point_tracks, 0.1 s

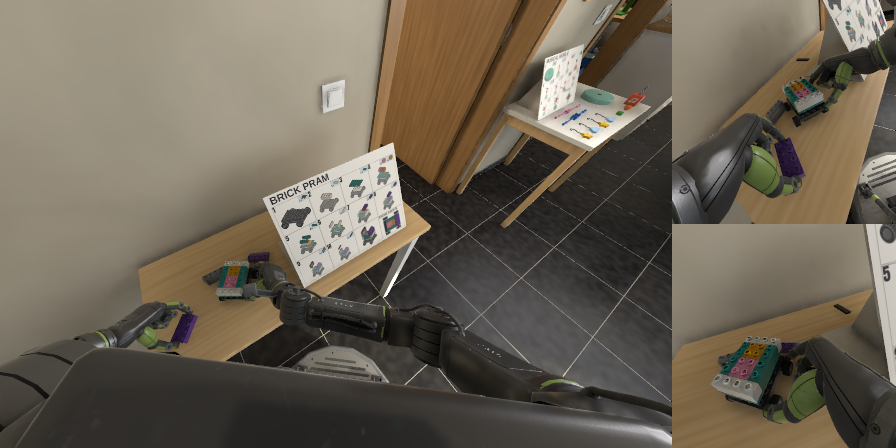R -245 173 658, -73 41 55, -2 -81 59, 50, tips 17 3 124, 16 94 126, 7 44 67, -10 42 60, -21 40 54. L -381 254 550, 32 56 76, -6 81 -58, 39, tips 15 -10 124, 15 -83 126, 6 -45 63, -10 -43 56, -22 -42 51. Base. Camera 1424, 0 -59 -80
0: (275.5, 269.7, 0.592)
1: (249.1, 293.8, 0.637)
2: (254.0, 270.7, 0.678)
3: (0.017, 0.003, 0.124)
4: (0.016, 0.094, 0.126)
5: (0.007, 0.044, 0.067)
6: (-0.010, 0.042, 0.060)
7: (-0.021, 0.040, 0.054)
10: (130.5, 314.0, 0.459)
11: (174.4, 339.7, 0.533)
12: (185.3, 313.9, 0.567)
13: (0.015, -0.010, 0.124)
14: (0.015, -0.083, 0.126)
15: (0.006, -0.045, 0.063)
16: (-0.010, -0.043, 0.056)
17: (-0.022, -0.042, 0.051)
base: (0.000, 0.000, 0.000)

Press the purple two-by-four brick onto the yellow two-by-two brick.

0: (276.0, 270.4, 0.596)
1: (250.5, 292.0, 0.645)
2: (254.3, 273.9, 0.678)
3: (0.014, 0.010, 0.124)
4: (0.015, 0.086, 0.126)
5: (0.007, 0.045, 0.066)
6: (-0.010, 0.042, 0.059)
7: (-0.021, 0.041, 0.053)
10: (116.3, 305.4, 0.433)
11: (163.7, 331.1, 0.512)
12: (175.0, 311.5, 0.536)
13: (0.016, -0.028, 0.123)
14: (0.016, -0.066, 0.124)
